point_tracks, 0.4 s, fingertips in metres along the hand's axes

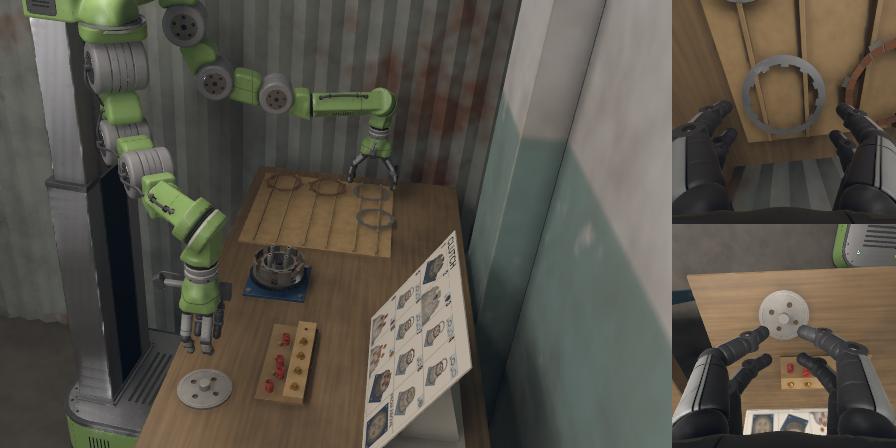R -249 218 1264, -8 86 51, 10 -50 86, 31, tips 18 -24 147, 18 23 146, -18 23 146, -18 -23 146. L 114 -134 2065, -8 85 51, -97 -19 17, 116, tips 18 66 147, 18 -66 146, -18 -66 147, -18 66 147. Base. Camera 975, 8 -86 -51
0: (201.2, 287.1, 1.202)
1: (199.2, 347.2, 1.242)
2: (206.5, 329.7, 1.285)
3 thumb: (0.018, -0.024, 0.147)
4 index: (0.018, 0.023, 0.146)
5 middle: (-0.018, 0.023, 0.146)
6 ring: (-0.018, -0.023, 0.146)
10: (376.2, 144.0, 2.004)
11: (350.4, 175.6, 2.077)
12: (393.5, 183.6, 2.054)
13 thumb: (0.018, 0.066, 0.147)
14 index: (0.018, -0.066, 0.146)
15 middle: (-0.018, -0.066, 0.147)
16 ring: (-0.018, 0.066, 0.147)
base: (0.000, 0.000, 0.000)

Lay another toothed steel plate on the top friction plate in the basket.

0: (201.1, 287.1, 1.202)
1: (199.1, 347.3, 1.242)
2: (206.5, 329.7, 1.285)
4 index: (0.018, 0.023, 0.147)
5 middle: (-0.018, 0.023, 0.147)
10: (375.7, 150.0, 2.014)
11: (350.0, 181.2, 2.087)
12: (392.8, 189.3, 2.064)
